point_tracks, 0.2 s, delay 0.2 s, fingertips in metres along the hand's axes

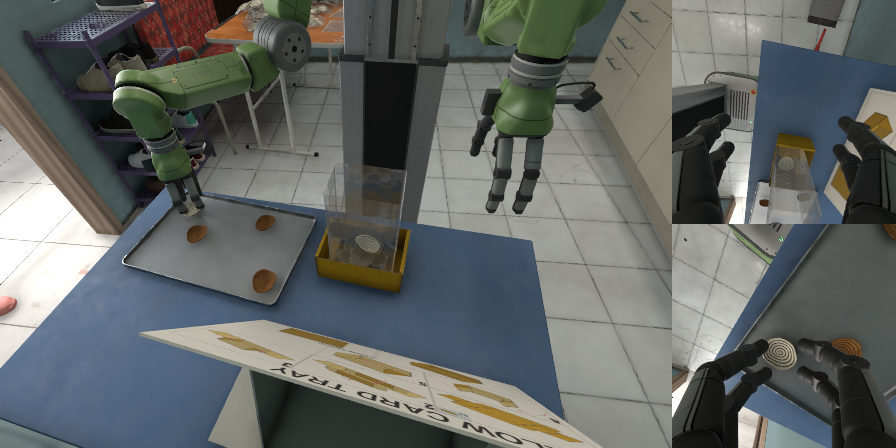R -340 -56 780, 4 68 73, 38 66 -64, 31, tips 18 -24 147, 18 23 146, -18 23 147, -18 -22 147. L 250 -77 520, 5 68 73, -11 73 -68, 120, tips 19 68 146, 18 -68 147, -18 -68 147, -18 68 146. Base. Camera 555, -5 -68 -73
0: (169.5, 157.1, 0.693)
1: (189.2, 192.8, 0.797)
2: (191.4, 206.2, 0.764)
3 thumb: (0.018, -0.024, 0.147)
4 index: (0.018, 0.023, 0.146)
5 middle: (-0.018, 0.023, 0.147)
6 ring: (-0.018, -0.022, 0.147)
10: (522.2, 100.5, 0.432)
11: (505.2, 204.2, 0.472)
12: (485.5, 147.9, 0.567)
13 thumb: (0.019, 0.068, 0.146)
14 index: (0.018, -0.068, 0.147)
15 middle: (-0.018, -0.068, 0.147)
16 ring: (-0.018, 0.068, 0.146)
base: (0.000, 0.000, 0.000)

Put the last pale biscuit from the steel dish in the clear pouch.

0: (169.1, 156.2, 0.692)
1: (182.4, 192.9, 0.795)
2: (198.0, 204.7, 0.764)
3 thumb: (0.018, -0.032, 0.147)
4 index: (0.018, 0.031, 0.146)
5 middle: (-0.018, 0.032, 0.146)
6 ring: (-0.018, -0.032, 0.146)
10: (522.4, 100.5, 0.432)
11: (505.4, 204.4, 0.472)
12: (485.6, 147.9, 0.567)
14 index: (0.018, -0.067, 0.147)
15 middle: (-0.018, -0.068, 0.146)
